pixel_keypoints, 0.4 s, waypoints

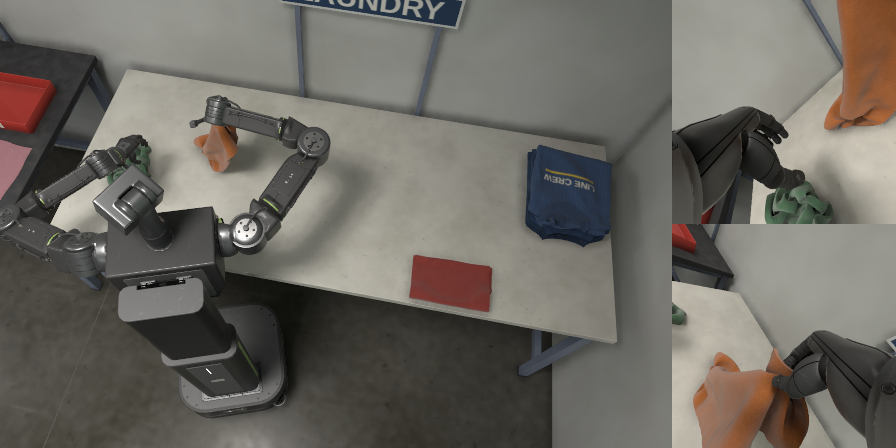R -385 -345 1659, -5 33 94, -27 -91 31, 2, tips 13 33 104, 14 48 105, 4 48 105, -11 42 102, -23 43 92. L -657 -239 1736, 8 16 98, -25 96 -14, 48, tips 13 -9 104, 18 -70 105, 3 -70 105, -11 -70 102, -23 -72 92. Base. Camera 2467, 2 -45 -89

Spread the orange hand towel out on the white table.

R363286453371325456371320455t503527486i503484493m500492497r500501500 L272400485292421491300389480t500501500i500499500m500499500r500499500l500499500 B500500500
